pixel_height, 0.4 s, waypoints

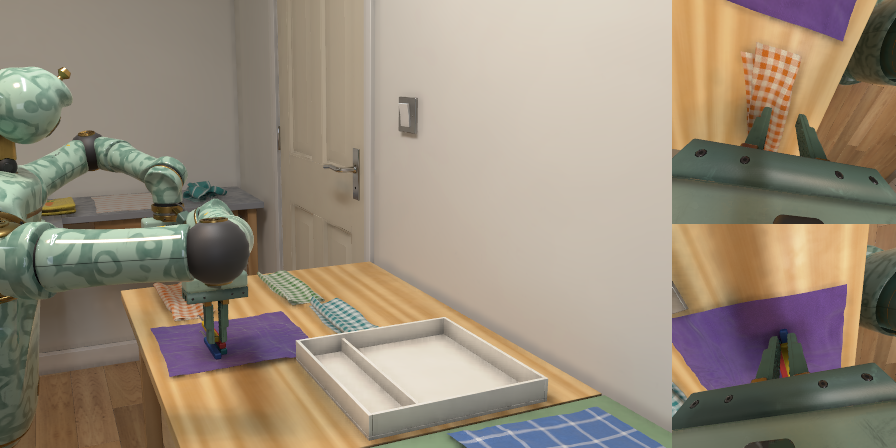R -222 474 1230, -1 100 0, -91 -1 -41, 12. L -367 432 1509, 0 100 0, -92 -1 -39, 35. Base. Camera 521, 0 21 98, 100 1 0

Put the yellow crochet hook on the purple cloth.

R216337044500500500497 L170271089 B500500500
